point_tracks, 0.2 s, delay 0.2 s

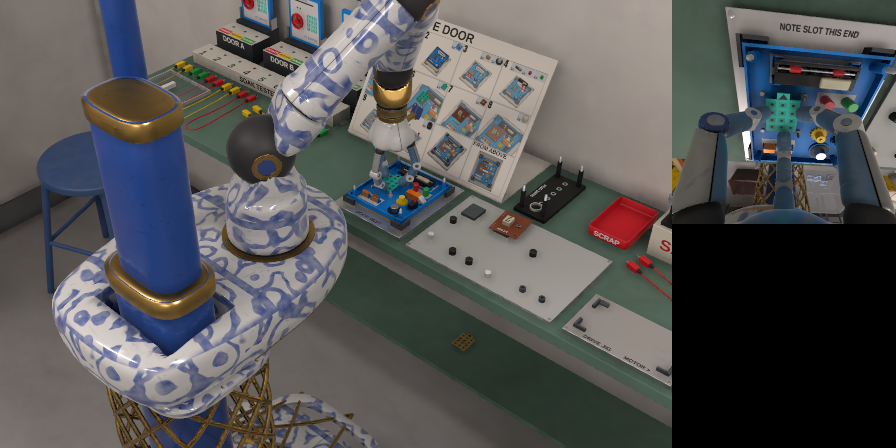R 111 -92 1797, 2 79 61, 38 56 -74, 31, tips 0 -25 145, 20 13 145, -19 11 145. Base. Camera 1061, -2 -79 -61
0: (390.4, 127.9, 1.723)
1: (384.1, 171.6, 1.815)
2: (394.7, 184.6, 1.778)
3: (0.000, -0.025, 0.145)
4: (0.020, 0.013, 0.145)
5: (-0.019, 0.011, 0.145)
base: (0.000, 0.000, 0.000)

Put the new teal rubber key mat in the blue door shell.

0: (390.4, 127.9, 1.723)
1: (384.5, 172.1, 1.814)
2: (394.3, 184.2, 1.779)
3: (0.000, -0.023, 0.145)
4: (0.019, 0.011, 0.144)
5: (-0.018, 0.010, 0.145)
